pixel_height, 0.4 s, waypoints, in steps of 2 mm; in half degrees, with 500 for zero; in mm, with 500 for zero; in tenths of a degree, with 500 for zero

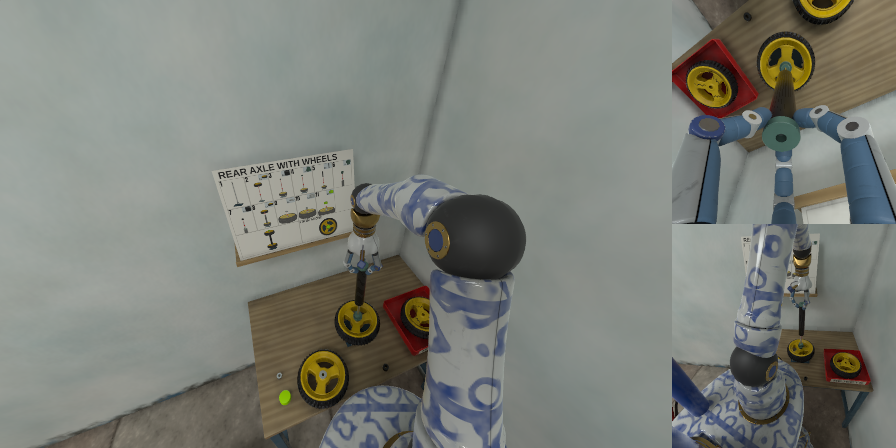R 80 564 484, 3 100 1, -78 2 62, 26, tips 0 -22 145, 17 9 145, -19 11 145. Base. Camera 1572, 0 63 78, 100 0 0

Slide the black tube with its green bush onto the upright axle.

R360275483500500500485t500521489i478485485m523484484 B500500500
